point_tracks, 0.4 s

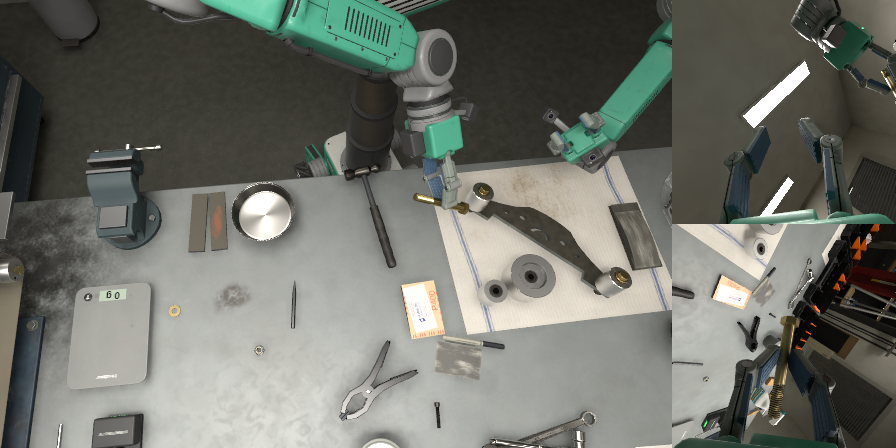R 173 -40 703, 25 87 42, 37 31 -87, 13. L 379 -150 706, -58 -1 -81, -70 52 50, 35. Base. Camera 1010, 0 -34 -94
0: (431.0, 125.6, 0.653)
1: (437.2, 195.5, 0.717)
2: (449.3, 200.8, 0.689)
10: (581.0, 141.5, 0.803)
11: (555.1, 140.1, 0.719)
12: (588.5, 118.6, 0.692)
base: (0.000, 0.000, 0.000)

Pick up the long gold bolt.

0: (464.2, 95.1, 0.620)
1: (472.1, 171.8, 0.678)
2: (483.6, 172.8, 0.663)
10: (581.2, 141.4, 0.803)
11: (555.2, 140.1, 0.719)
12: (588.6, 118.6, 0.692)
